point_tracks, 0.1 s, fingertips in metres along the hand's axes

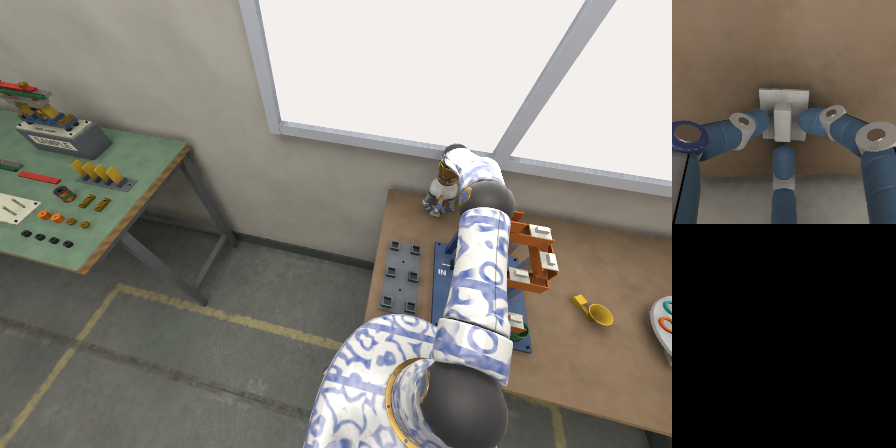R 377 -64 1004, 10 54 84, -61 -63 48, 26, tips 0 -21 147, 18 10 147, -18 10 147. Base. Camera 815, 0 -57 -82
0: (443.6, 184.7, 0.904)
1: (440.8, 209.6, 0.993)
2: (431.2, 202.2, 1.015)
3 thumb: (0.000, -0.021, 0.147)
4 index: (0.018, 0.010, 0.147)
5 middle: (-0.018, 0.010, 0.147)
base: (0.000, 0.000, 0.000)

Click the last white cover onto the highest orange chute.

0: (443.6, 184.8, 0.904)
1: (440.7, 209.6, 0.994)
2: (431.3, 202.4, 1.015)
3 thumb: (0.000, -0.020, 0.147)
4 index: (0.017, 0.010, 0.147)
5 middle: (-0.017, 0.010, 0.147)
